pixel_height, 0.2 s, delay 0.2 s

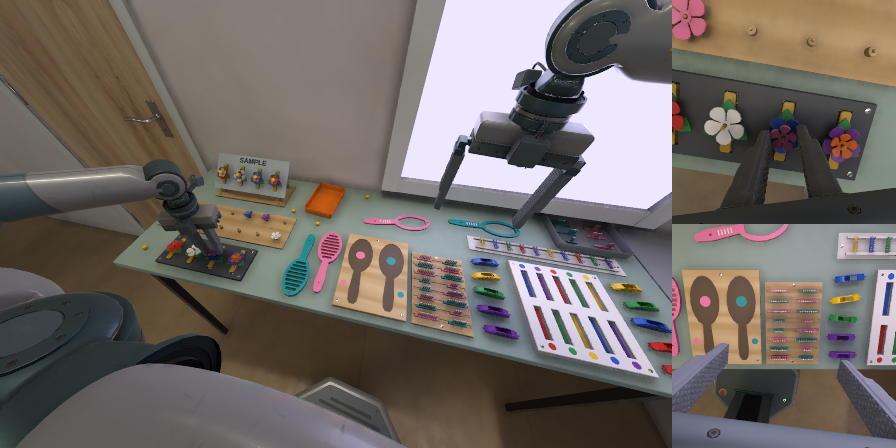R 269 296 306, 0 100 0, 93 0 -36, 128. L -372 553 399, 0 100 0, 100 0 8, 30. Base. Camera 592, 0 74 67, 100 0 0

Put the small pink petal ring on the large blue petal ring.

R477209296500500500500 L213250034501500500506 B500500500
